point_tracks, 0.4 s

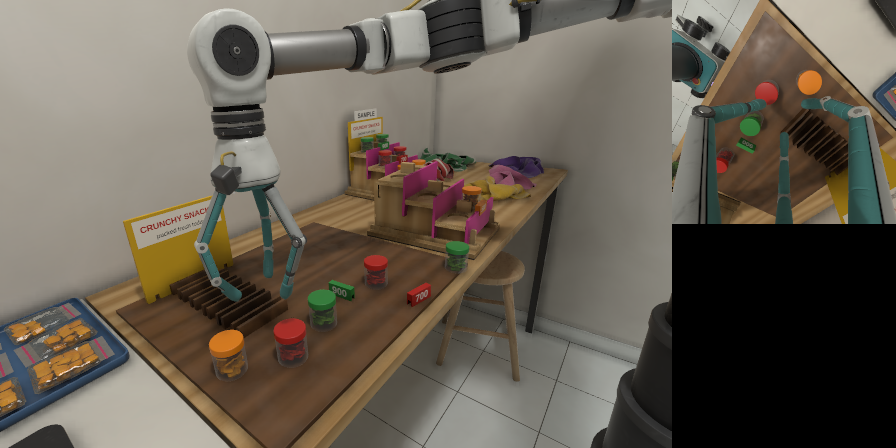R -102 84 494, 5 93 36, -86 -14 49, 62, tips 0 -38 199, 32 18 199, -32 19 199. Base. Camera 370, -6 -93 -36
0: (249.8, 201.2, 0.450)
1: (285.1, 290.2, 0.474)
2: (240.7, 276.9, 0.514)
3: (0.000, -0.038, 0.199)
4: (0.032, 0.018, 0.199)
5: (-0.032, 0.019, 0.199)
base: (0.000, 0.000, 0.000)

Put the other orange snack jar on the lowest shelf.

0: (253.0, 199.0, 0.453)
1: (287.9, 287.7, 0.477)
2: (243.3, 274.6, 0.517)
4: (0.033, 0.018, 0.199)
base: (0.005, 0.032, 0.000)
